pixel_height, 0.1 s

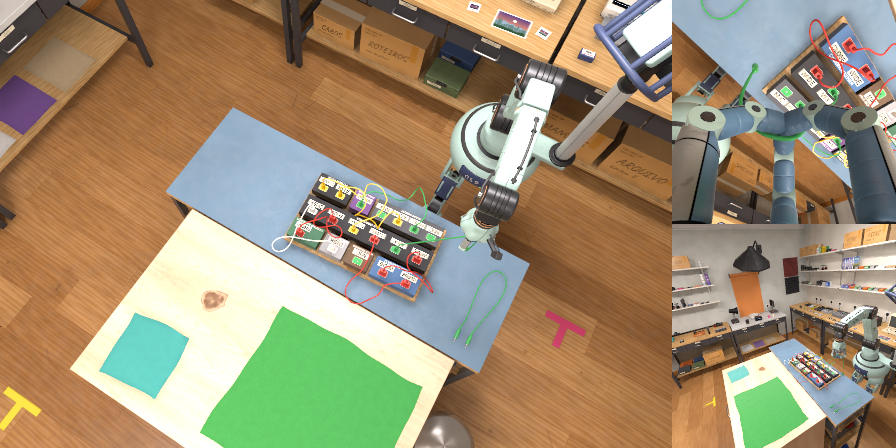R 388 1307 497, 0 100 2, -99 0 17, 0, tips 0 -5 132, 5 3 132, -5 3 132. Base. Camera 1626, 2 92 38, 100 -2 0

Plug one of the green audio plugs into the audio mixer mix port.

R476253323499512499526t500520481i474484468m526485469 B500500500
